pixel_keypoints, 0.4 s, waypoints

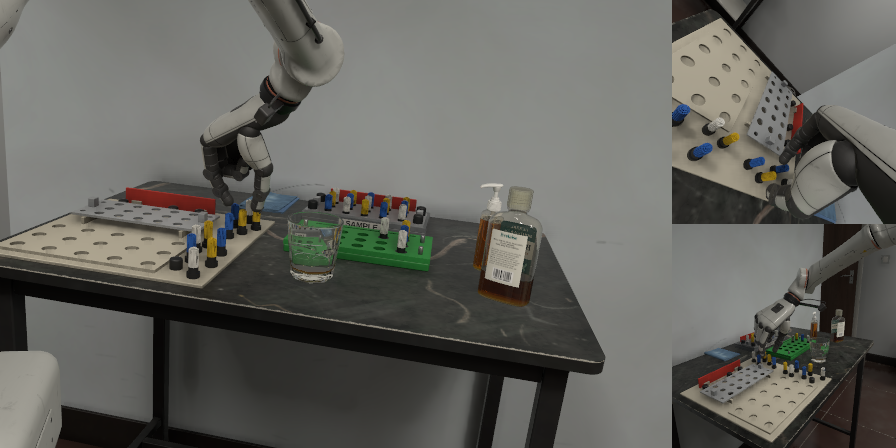R -161 -43 1049, 4 85 53, -91 -19 36, 20, tips 22 38 177, 22 96 178, 9 62 105, -14 57 94, -31 56 85. Base. Camera 1078, 9 -96 -27

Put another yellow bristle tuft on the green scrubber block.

R397381506411478508400474503t499510500i500490500m500500499r500500500l500500500
